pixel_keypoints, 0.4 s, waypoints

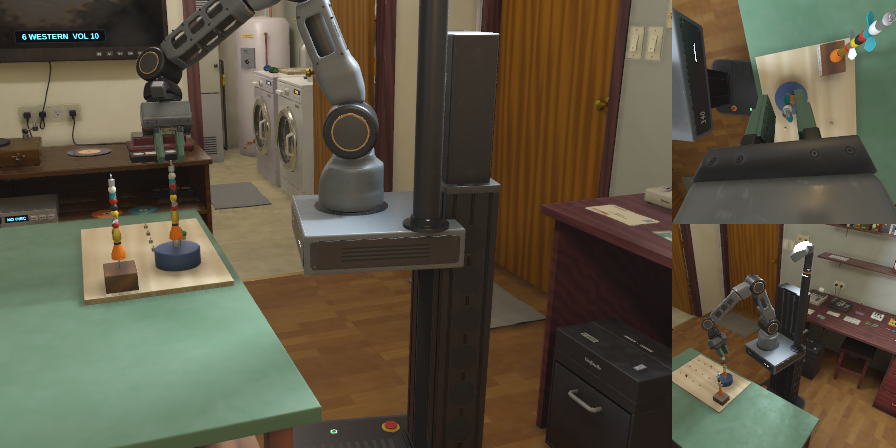R -328 -138 1377, 18 95 -24, -94 10 -32, 27. Base. Camera 516, 0 -96 -29

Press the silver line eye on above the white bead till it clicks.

R326281504 B500500500
